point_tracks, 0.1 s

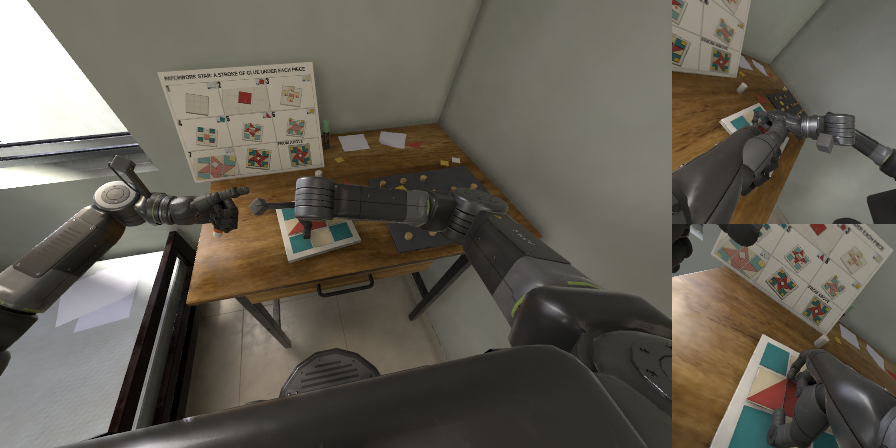R -83 2 605, -7 63 77, -17 -77 62, 28, tips 17 18 107, 16 77 108, 6 45 64, -10 41 58, -21 41 52. L -195 6 456, 80 56 -22, -54 52 -66, 0, tips 54 -100 78, 23 -47 56, 6 -37 54, -12 -35 50, -28 -38 62. Base. Head -10 52. Camera 1472, 0 -61 -79
0: (302.4, 190.7, 0.513)
1: (304.8, 230.7, 0.591)
2: (303.4, 217.1, 0.620)
3: (0.017, 0.018, 0.107)
4: (0.016, 0.077, 0.108)
5: (0.006, 0.045, 0.064)
6: (-0.010, 0.041, 0.058)
7: (-0.021, 0.041, 0.052)
10: (199.4, 194.7, 0.482)
11: (234.7, 228.7, 0.449)
12: (242.9, 223.5, 0.462)
13: (0.054, -0.100, 0.078)
14: (0.023, -0.047, 0.056)
15: (0.006, -0.037, 0.054)
16: (-0.012, -0.035, 0.050)
17: (-0.028, -0.038, 0.062)
base: (0.000, 0.000, 0.000)
head: (-0.176, 0.908)

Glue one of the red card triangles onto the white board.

0: (302.1, 190.1, 0.511)
1: (304.7, 230.4, 0.589)
2: (303.2, 216.7, 0.618)
3: (0.017, 0.017, 0.107)
4: (0.016, 0.078, 0.108)
6: (-0.010, 0.040, 0.058)
10: (199.2, 194.7, 0.482)
11: (234.6, 228.7, 0.449)
12: (242.7, 223.5, 0.462)
14: (0.023, -0.049, 0.055)
15: (0.005, -0.041, 0.054)
16: (-0.013, -0.037, 0.047)
17: (-0.029, -0.040, 0.060)
head: (-0.174, 0.905)
